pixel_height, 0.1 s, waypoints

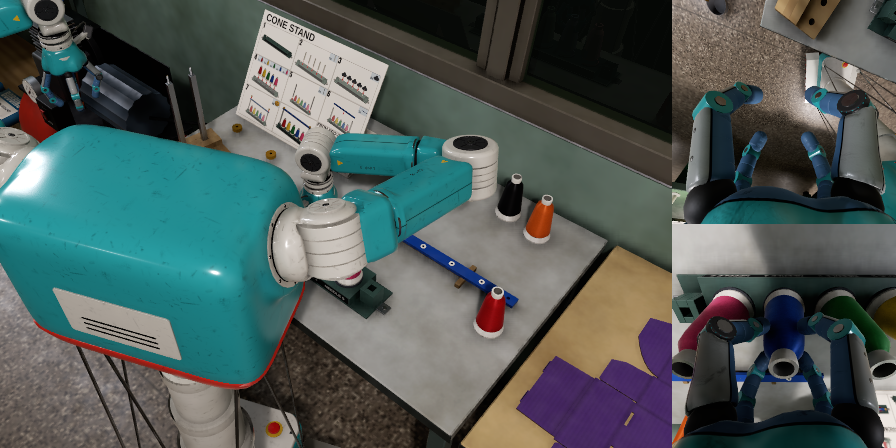R -43 992 932, 0 100 0, -6 1 100, 40, tips 0 -27 122, 26 0 122, 0 27 122, -27 0 123. L -554 792 1131, 0 100 1, 92 0 40, 58, tips 0 35 123, 35 0 123, 0 -36 123, -36 0 123. Base. Camera 1116, -1 72 69, 100 1 0

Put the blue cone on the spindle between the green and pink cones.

R319223140500500500519t500491501i511500500m500510501r490500501 L077096325500500500501t500501500i501500500m500500500r500500500 B500500500
